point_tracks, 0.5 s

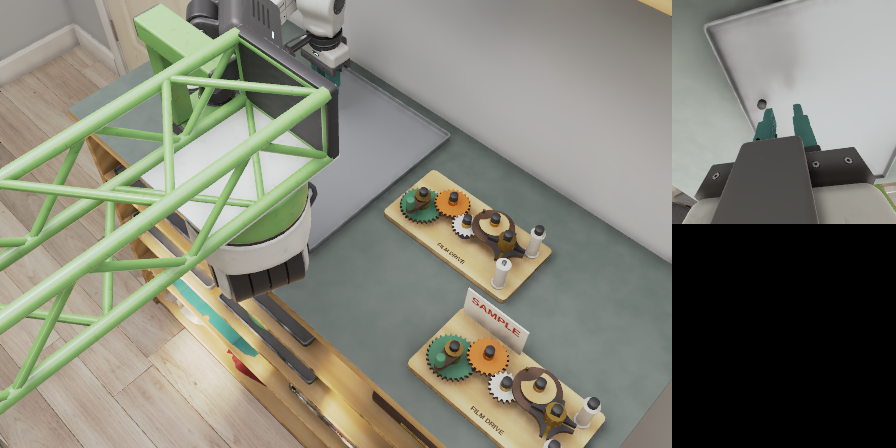R -20 -282 1498, 2 61 79, 69 57 -45, 27. Base. Camera 1916, -2 -60 -80
0: (323.7, 41.3, 1.403)
1: (317.8, 82.4, 1.509)
2: (333.1, 93.2, 1.488)
base: (0.000, 0.000, 0.000)

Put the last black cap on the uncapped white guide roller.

0: (310.2, 37.1, 1.430)
1: (305.2, 77.4, 1.536)
2: (320.1, 88.1, 1.516)
